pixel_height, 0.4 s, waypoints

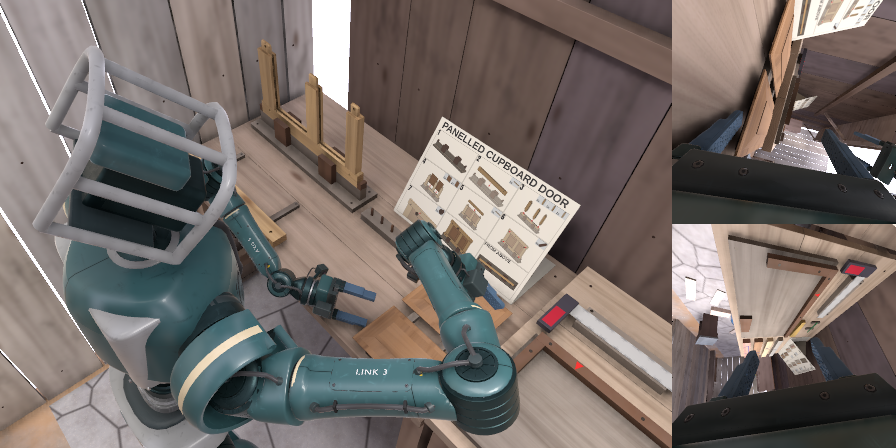R 279 840 506, 67 69 -30, 41 0 91, 73. L 78 1098 692, 95 13 -27, 12 -99 -4, 110. Base. Camera 1170, 1 75 66, 100 -1 0

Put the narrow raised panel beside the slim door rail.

R490320330 L365310065500500500500 B500500500
